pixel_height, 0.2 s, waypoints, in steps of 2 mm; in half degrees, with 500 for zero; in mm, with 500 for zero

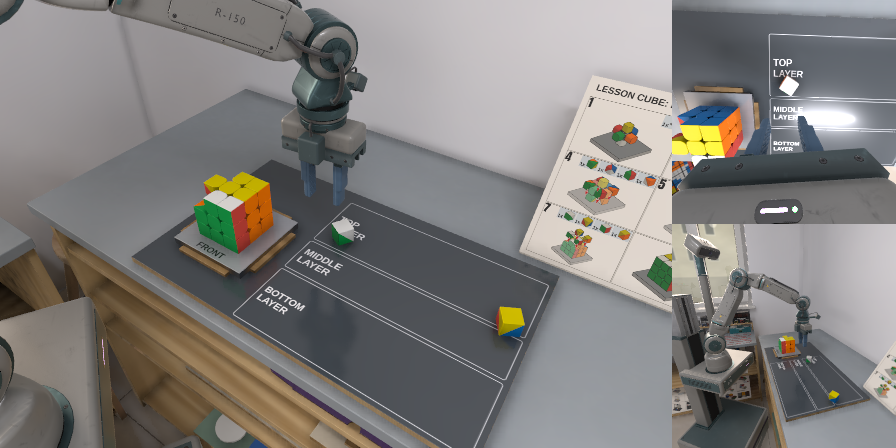R -15 437 586, 0 100 0, 89 0 -46, 39. Camera 1351, 0 65 76, 100 -1 0

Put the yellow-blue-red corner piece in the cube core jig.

R361206454500499500500
